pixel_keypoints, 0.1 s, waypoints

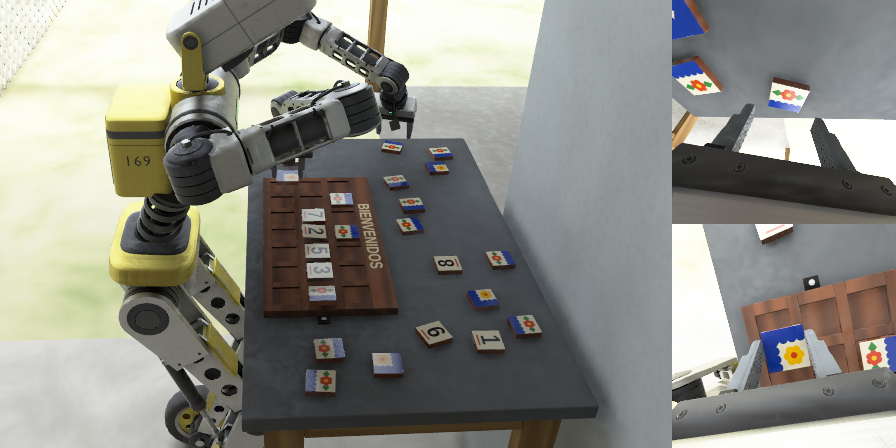R -114 -123 1724, -6 59 81, 100 -1 9, 50. L 153 -246 1945, 7 50 86, -97 -16 18, 70. Base. Camera 1740, 4 -84 -55

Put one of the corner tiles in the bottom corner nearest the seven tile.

R448375513435426512461426512 L557320507541359507574367507 B500500500
